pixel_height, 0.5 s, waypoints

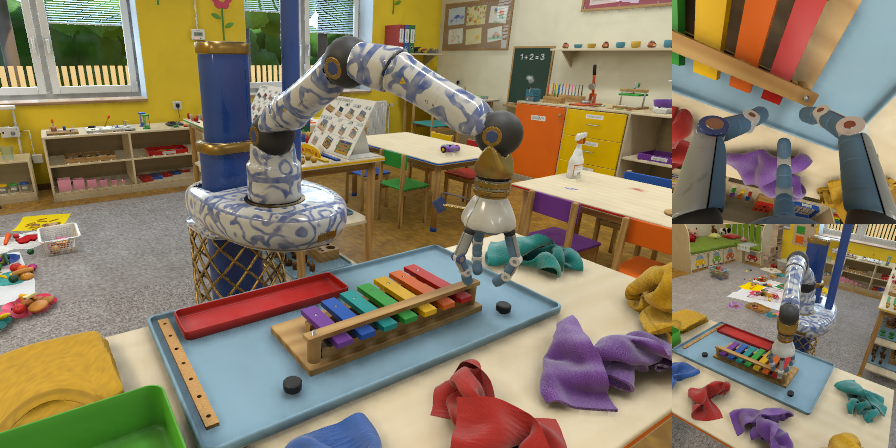R 265 369 759, 0 100 -1, 90 1 43, 41, tips 0 -29 147, 25 14 147, -25 14 146. Base. Camera 466, 0 34 94, 100 -1 0

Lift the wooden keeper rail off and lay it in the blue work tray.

R431282099501609501500t500501500i500500500m500500500 B501501500
